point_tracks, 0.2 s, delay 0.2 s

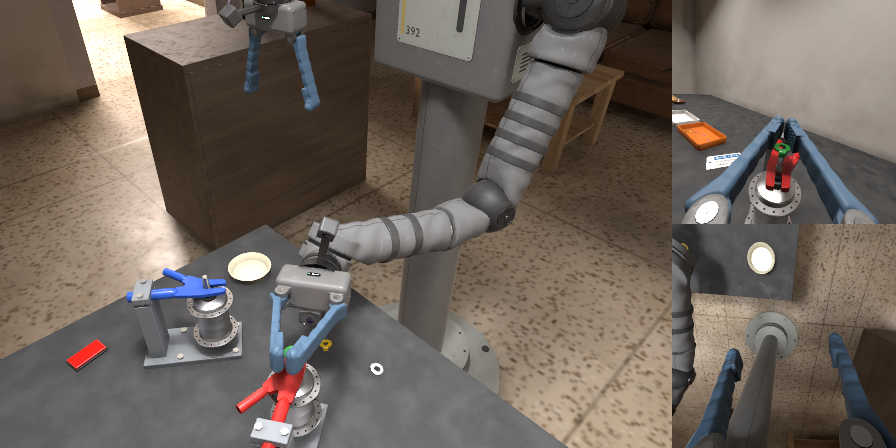R -100 -235 937, 0 80 60, -84 -33 44, 124. L -58 155 600, -19 46 -86, -98 -12 16, 2. Camera 1440, 0 -80 -60
0: (275.2, 25.4, 0.864)
1: (312.5, 102.4, 0.905)
2: (249.6, 85.1, 0.968)
10: (309.5, 296.2, 0.704)
11: (276.3, 355.3, 0.602)
12: (294.2, 358.2, 0.599)

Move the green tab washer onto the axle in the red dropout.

10: (310.0, 301.7, 0.711)
11: (277.8, 361.4, 0.609)
12: (294.2, 364.1, 0.606)
